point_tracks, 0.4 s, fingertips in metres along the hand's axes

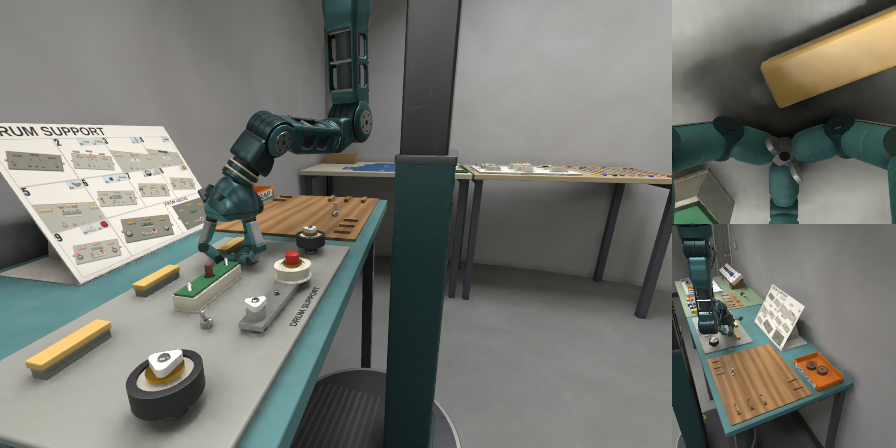R -177 74 591, 1 96 28, 92 -12 38, 10, tips 0 -14 134, 13 7 136, -10 6 135. Base. Camera 234, -1 -96 -28
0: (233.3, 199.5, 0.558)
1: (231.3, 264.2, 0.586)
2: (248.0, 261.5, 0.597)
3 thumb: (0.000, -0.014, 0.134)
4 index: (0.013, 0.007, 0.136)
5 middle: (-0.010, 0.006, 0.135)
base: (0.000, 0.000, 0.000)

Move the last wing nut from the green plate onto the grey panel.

0: (233.1, 200.2, 0.558)
1: (229.8, 265.1, 0.584)
2: (249.1, 261.9, 0.598)
3 thumb: (0.000, -0.017, 0.134)
4 index: (0.015, 0.009, 0.136)
5 middle: (-0.011, 0.006, 0.135)
